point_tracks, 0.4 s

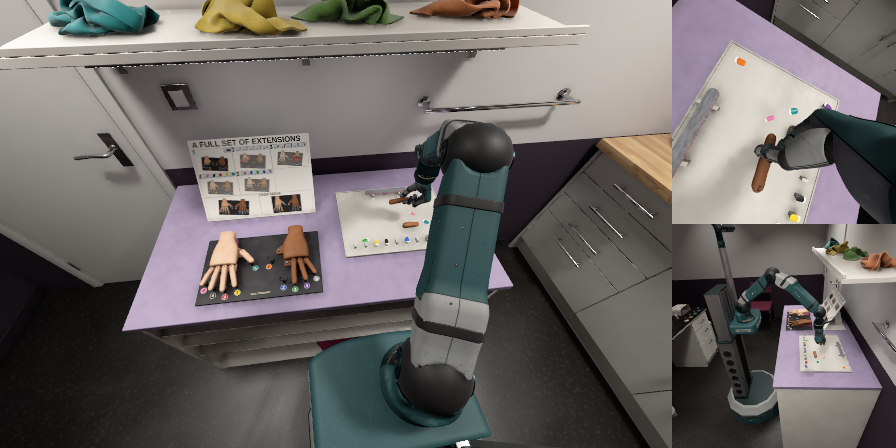R 246 -77 923, -59 39 71, 78 51 37, 0, tips 45 40 122, 21 50 122, 6 40 64. Base. Head -9 52. Camera 781, 0 -62 -78
0: (431.8, 185.1, 0.838)
1: (401.4, 200.2, 0.919)
2: (405.2, 203.2, 0.926)
3: (0.045, 0.040, 0.122)
4: (0.021, 0.050, 0.122)
5: (0.006, 0.040, 0.064)
base: (0.000, 0.000, 0.000)
head: (-0.150, 0.902)

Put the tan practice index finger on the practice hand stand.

0: (407.2, 176.0, 0.865)
1: (384.0, 202.8, 0.911)
2: (387.1, 203.4, 0.926)
3: (0.040, 0.042, 0.123)
4: (0.021, 0.049, 0.121)
5: (0.006, 0.040, 0.063)
head: (-0.148, 0.901)
